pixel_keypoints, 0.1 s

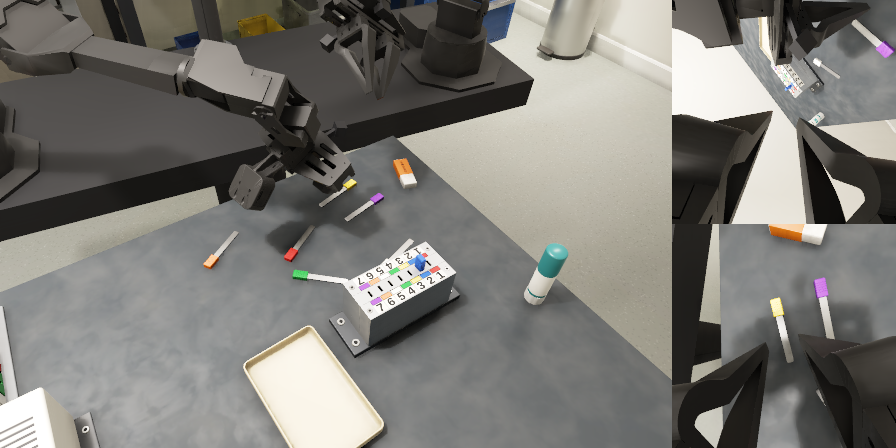R -13 -62 730, 30 41 86, 69 53 -49, 30. L 51 -179 624, 15 96 -24, 62 10 78, 24. Camera 534, -1 -68 -74

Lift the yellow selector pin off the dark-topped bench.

R462373503481429501501450505
